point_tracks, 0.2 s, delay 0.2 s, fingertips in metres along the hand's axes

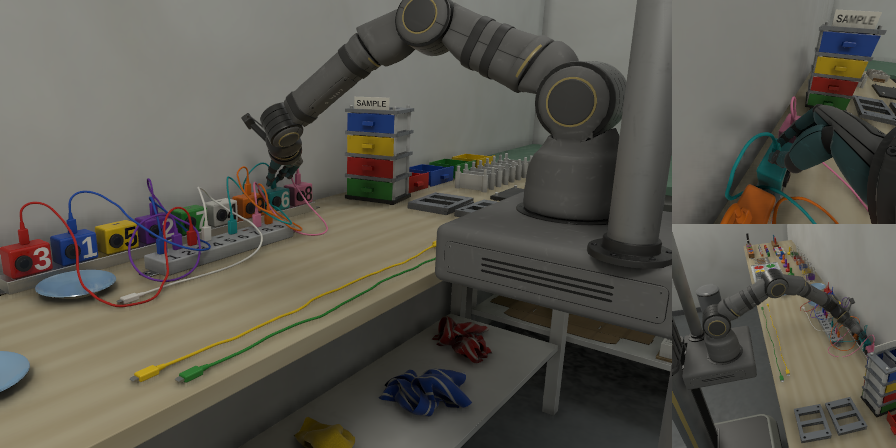R -130 -92 1257, -50 62 60, 64 -21 74, 3, tips 12 27 104, 14 45 104, 6 38 52. Base. Camera 326, 0 -96 -26
0: (299.7, 139.7, 1.185)
1: (269.9, 180.4, 1.249)
2: (277.5, 178.8, 1.266)
3 thumb: (0.012, 0.027, 0.104)
4 index: (0.014, 0.045, 0.104)
5 middle: (0.006, 0.038, 0.052)
base: (0.000, 0.000, 0.000)

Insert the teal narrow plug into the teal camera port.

0: (301.5, 143.0, 1.184)
1: (272.1, 183.7, 1.249)
2: (278.8, 182.3, 1.264)
3 thumb: (0.017, 0.056, 0.091)
4 index: (0.018, 0.023, 0.092)
